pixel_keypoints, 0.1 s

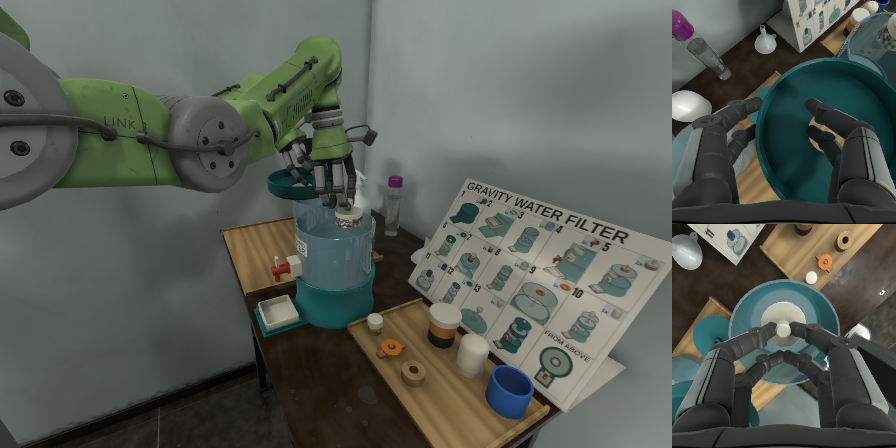R 8 -44 619, 15 92 36, -33 39 -86, 9, tips 18 -13 145, 18 12 145, -18 4 143, -18 -6 143. L -59 -138 825, 57 80 15, -33 40 -86, 45, tips 18 30 147, 18 -31 147, -18 -35 147, -18 36 147. Base. Camera 471, 1 -91 -42

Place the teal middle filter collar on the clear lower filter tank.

R483403538493484531490489545t500523488i500469483m500476485r500525485 L453364499475423507482417491t500500500i500506499m500531492r500466489 B500500500
